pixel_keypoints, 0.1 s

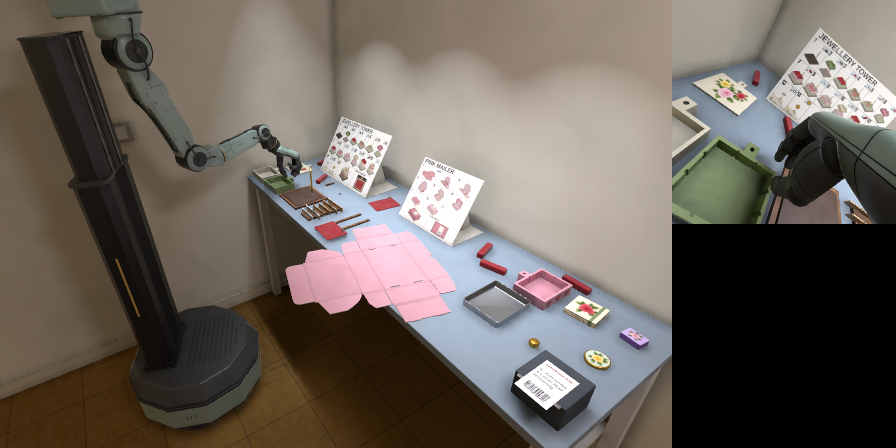R -224 -241 1908, 5 87 50, 85 -29 43, 22, tips 19 36 148, 31 77 150, 8 77 150, -13 48 80. Base. Camera 824, -5 -86 -50

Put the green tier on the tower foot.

R451391512451428514457425511t500499500i500500501m500499501r500500500 B500500500
